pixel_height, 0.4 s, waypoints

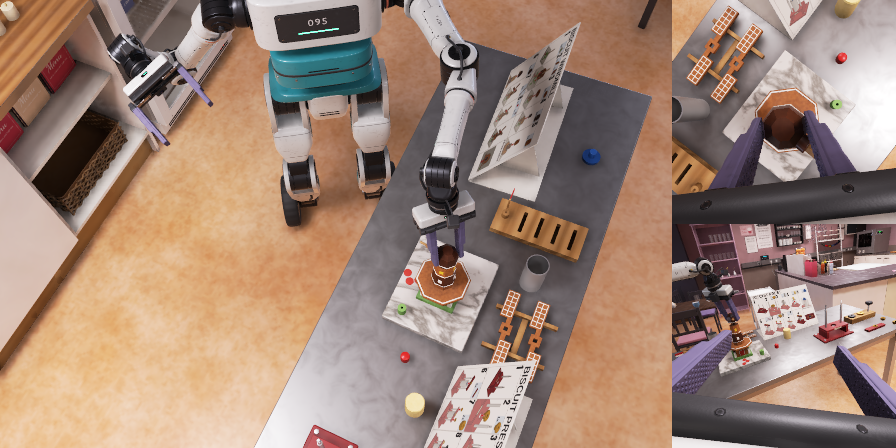R -452 1330 992, 64 16 -75, -76 26 -59, 128. L 153 1488 693, 10 95 -28, -94 0 -33, 50. Base. Camera 1725, -6 88 47, 100 7 0

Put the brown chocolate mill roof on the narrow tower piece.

R185120395 L446256228500500500499 B500500500
